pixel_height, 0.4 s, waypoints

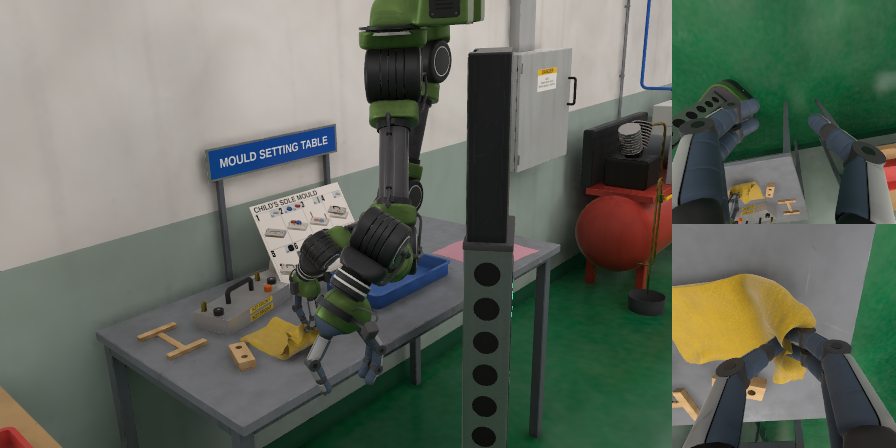R -112 749 1523, 0 100 0, 71 0 -70, 0, tips 0 -5 145, 12 6 147, -12 7 147. L -10 537 894, 0 100 0, -89 0 -45, 54, tips 0 36 145, 12 -35 146, -12 -36 146. Base. Camera 833, -2 30 95, 100 5 0

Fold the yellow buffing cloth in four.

R289307111500500500501t500529481i500476486m500475487 L345378296500500500499t500500500i500500500m500500500 B500500500
